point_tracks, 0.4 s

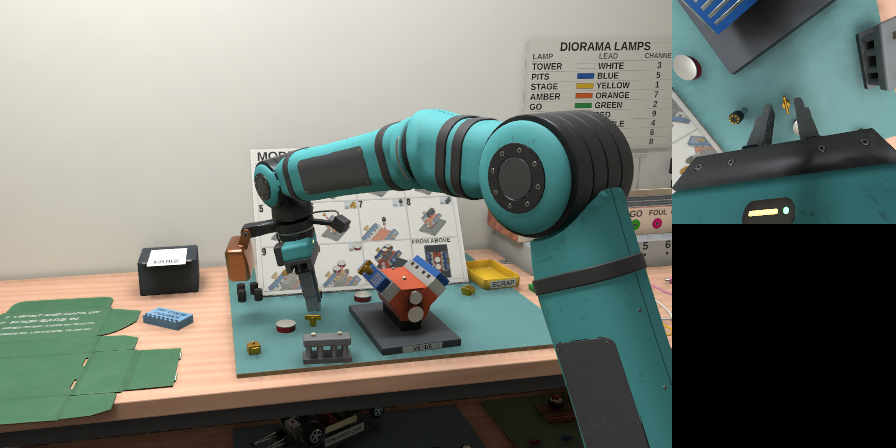R -40 136 1158, 22 95 22, -7 24 -97, 29. Camera 473, -1 -97 -24
0: (296.9, 235.7, 1.131)
1: (313.8, 294.3, 1.182)
2: (311.0, 304.1, 1.134)

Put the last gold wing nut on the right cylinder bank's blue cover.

0: (297.0, 240.4, 1.132)
1: (313.8, 298.7, 1.183)
2: (311.0, 308.7, 1.136)
